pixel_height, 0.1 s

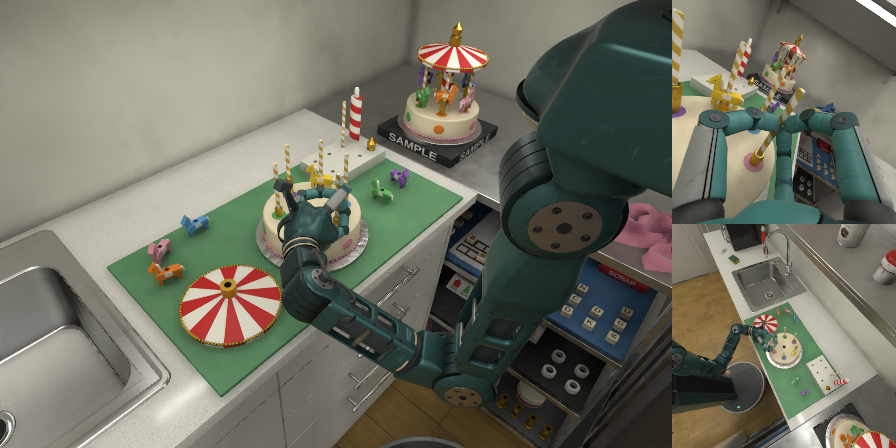R 22 498 648, 48 -1 88, 88 1 -48, 5, tips 0 -15 137, 7 4 137, -8 4 137. Base. Camera 654, 2 66 75, 100 -2 0

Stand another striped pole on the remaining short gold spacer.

R341193155500500500495t500505498i496497496m504498497 B500500500
